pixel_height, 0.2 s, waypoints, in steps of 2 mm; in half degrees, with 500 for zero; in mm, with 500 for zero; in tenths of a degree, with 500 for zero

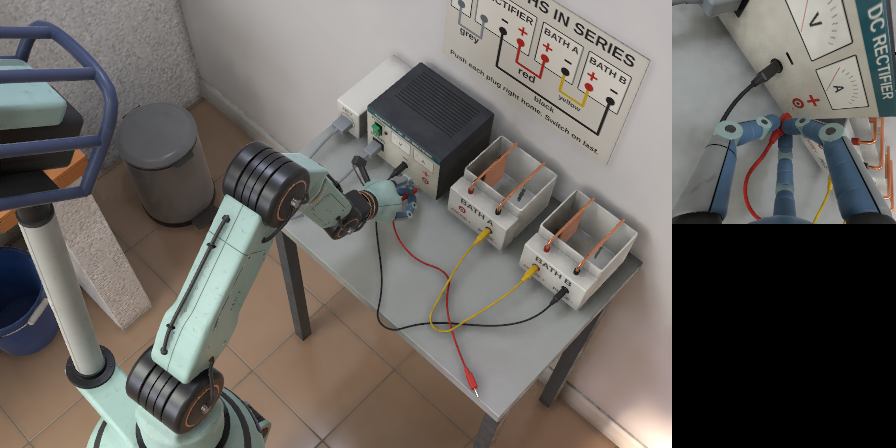R 88 1495 951, 58 60 55, 82 -40 -42, 7, tips 0 -14 146, 5 4 142, -11 8 145. Base. Camera 2391, -4 86 51, 100 4 0

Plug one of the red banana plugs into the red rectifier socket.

R407189450505502494493t500505498i500500500m505492496
